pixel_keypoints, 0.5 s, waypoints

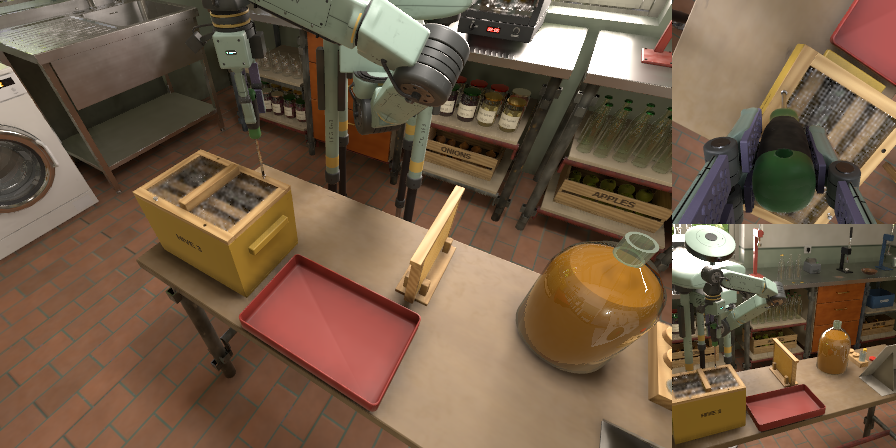R -168 -229 685, 4 71 71, -2 71 -70, 31. Base. Camera 686, -1 -71 -71

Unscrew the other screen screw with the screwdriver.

R402233501407326486422331522 B500500501
